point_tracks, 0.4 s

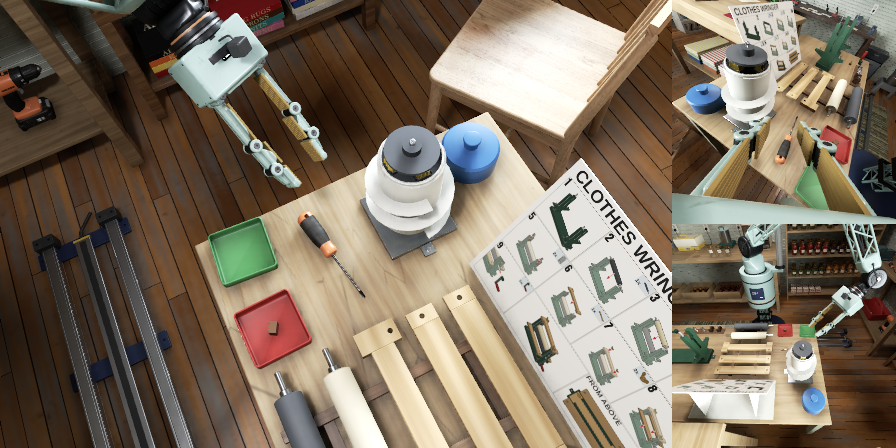R -60 -104 965, 60 72 36, -62 70 -35, 54. Camera 1034, -8 -41 -91
0: (251.6, 103.2, 0.921)
1: (312.9, 145.8, 0.978)
2: (283.9, 175.5, 0.952)

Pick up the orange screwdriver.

0: (251.4, 130.8, 1.020)
1: (307.9, 174.5, 1.047)
2: (275.0, 198.8, 1.031)
